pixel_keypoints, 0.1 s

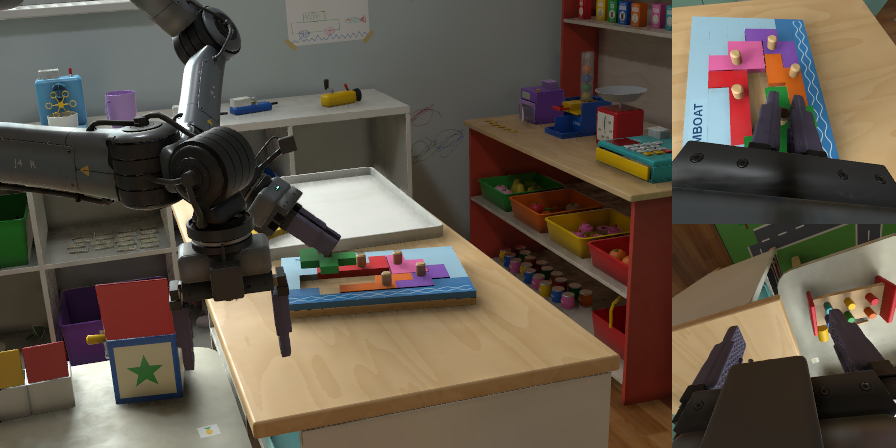R -109 136 985, 8 94 34, -99 12 -11, 94. L -12 27 1336, 82 57 2, -20 31 -93, 14. Base. Camera 522, -5 -95 -31

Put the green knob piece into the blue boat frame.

R387533500 L424461495489532499492526490
